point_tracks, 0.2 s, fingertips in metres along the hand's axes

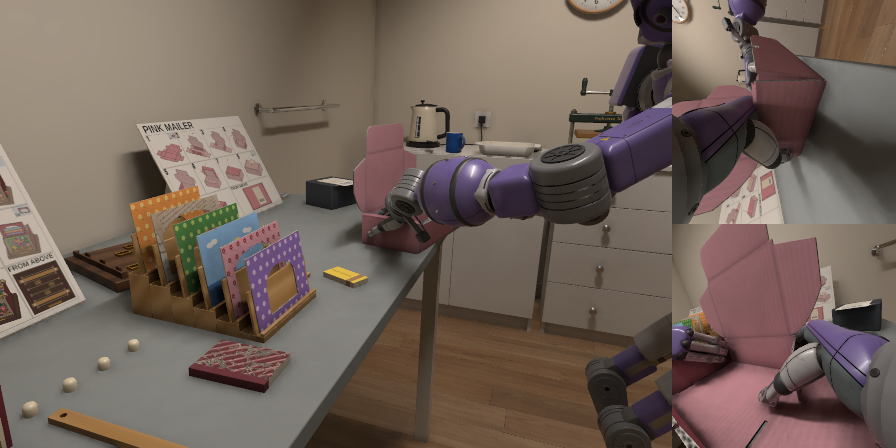R 193 -15 1263, -52 71 -47, -85 -45 27, 75, tips 27 5 124, 21 95 125, 4 95 125, -13 96 122. L 88 19 1105, -64 47 61, -56 25 -79, 5, tips 14 -36 123, 21 -56 124, 4 -57 124, -12 -57 122. Base. Camera 1146, 0 -96 -27
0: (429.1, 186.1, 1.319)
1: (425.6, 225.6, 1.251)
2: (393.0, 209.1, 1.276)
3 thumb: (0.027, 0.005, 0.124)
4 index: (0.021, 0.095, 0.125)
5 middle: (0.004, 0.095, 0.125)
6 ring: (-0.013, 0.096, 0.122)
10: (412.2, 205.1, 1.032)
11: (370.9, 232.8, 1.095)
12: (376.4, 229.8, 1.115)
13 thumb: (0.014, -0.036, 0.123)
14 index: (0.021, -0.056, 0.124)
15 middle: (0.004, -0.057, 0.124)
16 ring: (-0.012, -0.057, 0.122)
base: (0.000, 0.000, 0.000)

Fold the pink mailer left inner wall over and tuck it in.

0: (428.6, 188.5, 1.318)
1: (428.5, 230.5, 1.251)
2: (390.0, 211.0, 1.278)
3 thumb: (0.012, -0.012, 0.120)
4 index: (0.023, 0.096, 0.125)
5 middle: (0.004, 0.096, 0.125)
10: (412.9, 215.6, 1.036)
11: (371.2, 240.5, 1.101)
12: (375.6, 238.1, 1.117)
13 thumb: (0.019, -0.068, 0.107)
14 index: (0.020, -0.041, 0.117)
15 middle: (0.005, -0.047, 0.121)
16 ring: (-0.012, -0.053, 0.120)
